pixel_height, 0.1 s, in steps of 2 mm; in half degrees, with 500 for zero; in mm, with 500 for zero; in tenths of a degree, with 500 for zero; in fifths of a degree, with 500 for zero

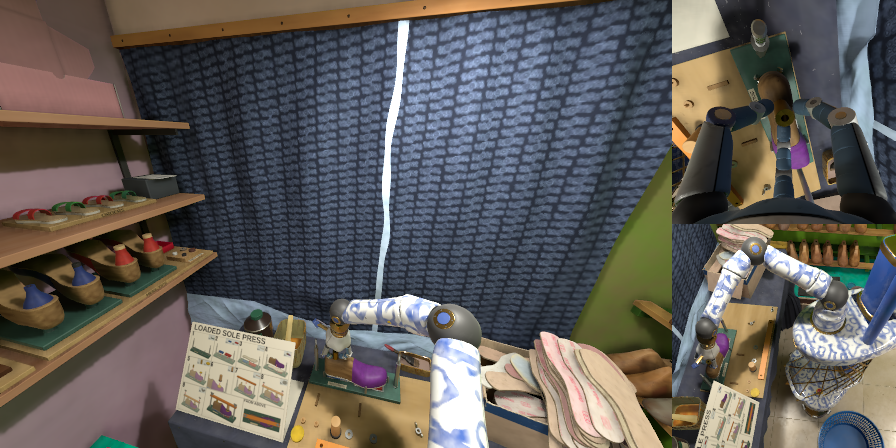R 0 741 600, -7 97 23, 84 -7 53, 26, tips 0 -22 147, 18 10 147, -18 10 147. Base. Head -13 21. Camera 1633, 0 36 93, 100 0 0

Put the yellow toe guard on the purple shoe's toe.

R335351446500500500503t500500500i501500500m498501500
